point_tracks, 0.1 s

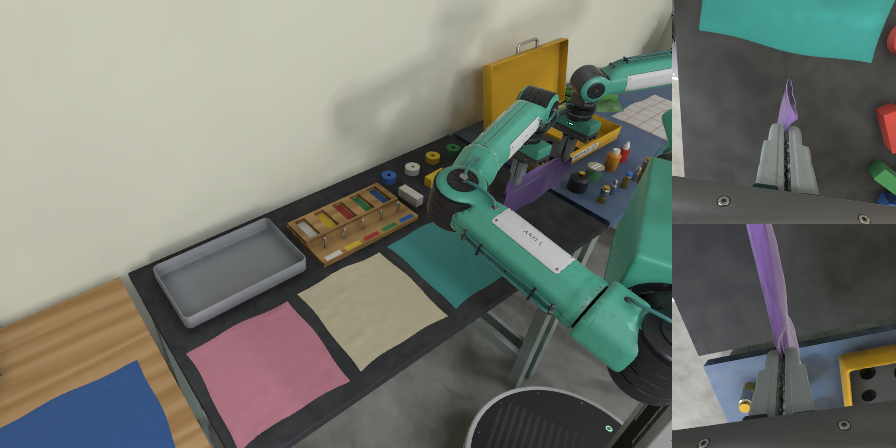R 616 -185 1339, 0 76 66, -56 -54 63, 3. L 456 -113 1254, 1 76 66, -57 -54 63, 2. Base. Camera 1748, 0 -76 -65
0: (576.8, 115.0, 1.261)
1: (566.4, 156.8, 1.332)
2: (559.0, 152.9, 1.347)
10: (526.3, 137.2, 1.175)
11: (511.3, 176.2, 1.261)
12: (518.2, 180.4, 1.247)
base: (0.000, 0.000, 0.000)

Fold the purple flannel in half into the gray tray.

0: (577.7, 111.8, 1.255)
1: (567.7, 154.2, 1.326)
2: (559.5, 149.8, 1.342)
10: (527.1, 134.0, 1.169)
11: (512.3, 173.7, 1.254)
12: (518.6, 177.5, 1.242)
